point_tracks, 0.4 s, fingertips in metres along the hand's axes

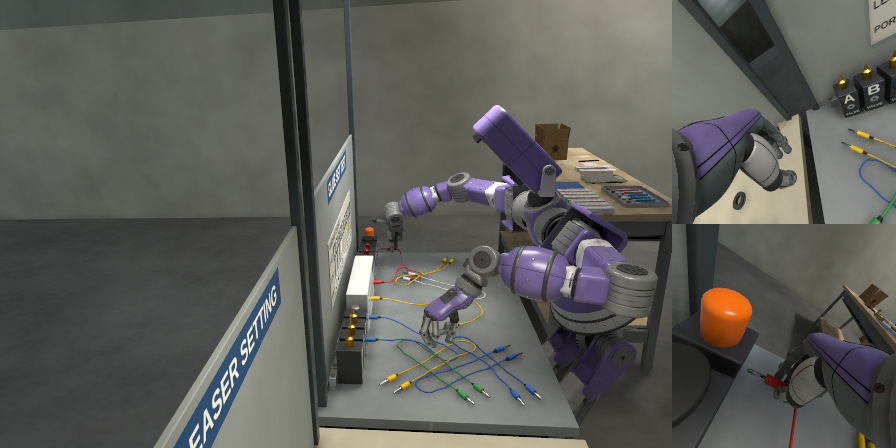R 251 105 2273, 1 95 32, 26 -31 92, 8, tips 15 37 124, 24 60 126, 6 59 125, -10 42 56. L 252 279 1250, 5 95 32, 97 -11 20, 26, tips 15 -26 124, 23 -67 126, 6 -67 125, -10 -41 66. Base. Camera 899, -5 -95 -32
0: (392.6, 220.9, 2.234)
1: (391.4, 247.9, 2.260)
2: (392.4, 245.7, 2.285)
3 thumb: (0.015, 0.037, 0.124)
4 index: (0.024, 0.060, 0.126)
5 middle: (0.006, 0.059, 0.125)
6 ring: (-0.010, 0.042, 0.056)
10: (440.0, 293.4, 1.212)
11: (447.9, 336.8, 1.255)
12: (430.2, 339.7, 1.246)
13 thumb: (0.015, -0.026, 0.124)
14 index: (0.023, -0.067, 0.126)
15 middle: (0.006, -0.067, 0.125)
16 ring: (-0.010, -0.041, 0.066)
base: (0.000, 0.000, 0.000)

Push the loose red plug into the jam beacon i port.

0: (392.0, 221.6, 2.235)
1: (390.9, 248.2, 2.265)
2: (391.6, 246.6, 2.283)
3 thumb: (0.017, 0.052, 0.119)
4 index: (0.023, 0.052, 0.123)
5 middle: (0.006, 0.052, 0.122)
6 ring: (-0.010, 0.043, 0.056)
10: (440.1, 293.3, 1.212)
11: (448.0, 336.7, 1.255)
12: (430.3, 339.6, 1.246)
16 ring: (-0.010, -0.040, 0.065)
